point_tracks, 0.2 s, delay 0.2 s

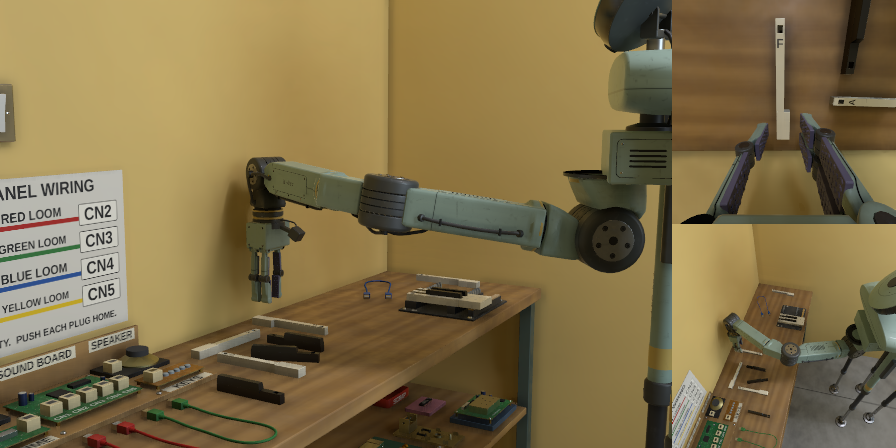R -139 140 1675, 0 99 13, -53 11 -84, 39. Base. Camera 440, 0 -99 -14
0: (267.3, 233.2, 1.659)
1: (276.6, 287.5, 1.699)
2: (259.5, 292.8, 1.650)
base: (0.000, 0.000, 0.000)

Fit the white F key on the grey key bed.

0: (267.9, 247.2, 1.664)
1: (275.7, 301.5, 1.702)
2: (260.8, 306.3, 1.659)
